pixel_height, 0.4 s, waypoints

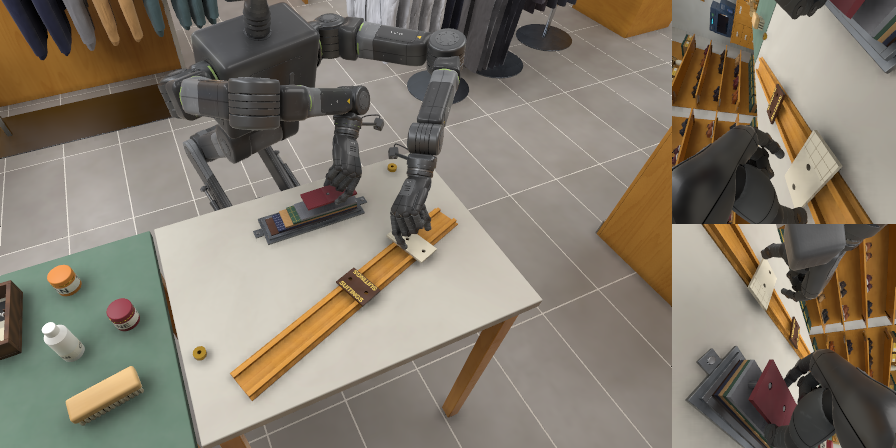R -8 802 784, -50 83 -24, 41 -2 -91, 32, tips 14 14 124, 15 78 125, 6 45 63, -10 43 55, -22 42 50. L 183 824 664, 36 85 -39, 74 0 68, 45, tips 15 -6 125, 15 -87 125, 7 -44 74, -10 -40 66, -21 -39 59. Base. Camera 872, 0 76 65, 100 0 0

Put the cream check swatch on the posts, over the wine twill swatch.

R332194057509500497485t502522496i502478495m500500500r500500500l501499501 L413241022500499500499t500500500i500500500m500500500l500500500 B500500500
